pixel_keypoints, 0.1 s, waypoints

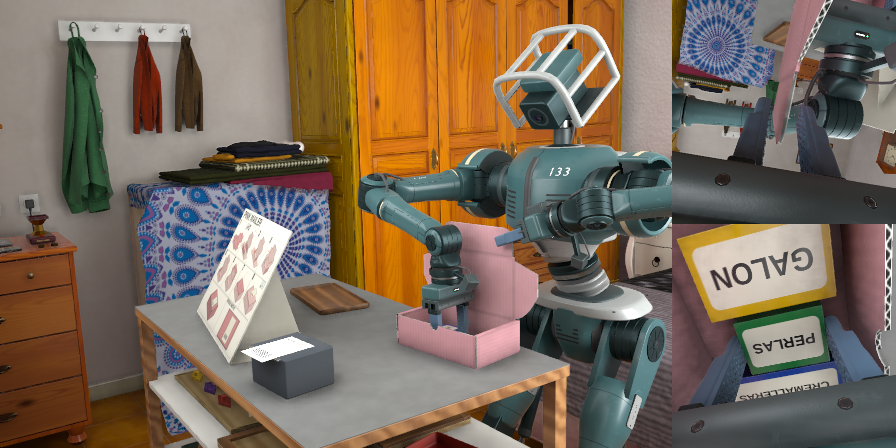R 243 240 1429, 9 99 11, -77 14 -62, 67. L 347 31 1378, -57 28 77, -78 11 -62, 24. Base. Camera 503, -5 -99 -16

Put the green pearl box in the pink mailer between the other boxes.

R609585500626661499600676501 L716496500662523500675519500 B500500500
